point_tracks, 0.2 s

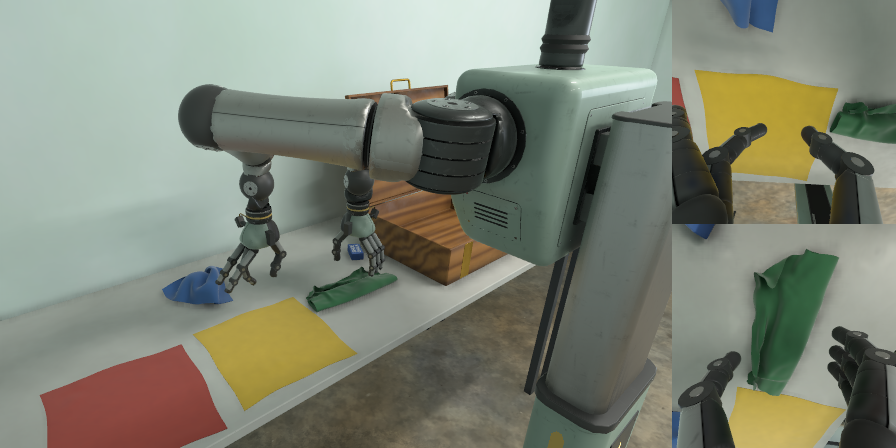R 55 102 1238, -2 92 40, 84 23 -49, 103, tips 0 -61 145, 23 62 147, 0 60 147, -23 60 147. L -177 124 1093, -1 92 40, 77 -25 59, 39, tips 0 29 145, 23 -102 129, 0 -27 147, -23 -102 129. Base. Camera 684, 2 -91 -41
0: (356.4, 220.1, 1.190)
1: (336.0, 254.3, 1.268)
2: (374.7, 266.4, 1.208)
3: (0.000, -0.061, 0.145)
4: (0.023, 0.062, 0.147)
5: (0.000, 0.060, 0.147)
6: (-0.023, 0.060, 0.147)
10: (259.0, 229.0, 1.045)
11: (272.3, 270.1, 1.111)
12: (251.3, 277.9, 1.076)
13: (0.000, 0.029, 0.145)
14: (0.023, -0.102, 0.129)
15: (0.000, -0.027, 0.147)
16: (-0.023, -0.102, 0.129)
base: (0.000, 0.000, 0.000)

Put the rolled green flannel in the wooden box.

0: (355.5, 222.8, 1.186)
1: (338.0, 256.5, 1.267)
2: (370.9, 269.7, 1.201)
3: (0.000, -0.055, 0.144)
4: (0.023, 0.057, 0.147)
5: (0.000, 0.055, 0.147)
6: (-0.023, 0.056, 0.147)
10: (258.9, 229.0, 1.045)
11: (272.4, 270.2, 1.111)
12: (251.2, 277.9, 1.076)
14: (0.023, -0.102, 0.130)
16: (-0.023, -0.103, 0.129)
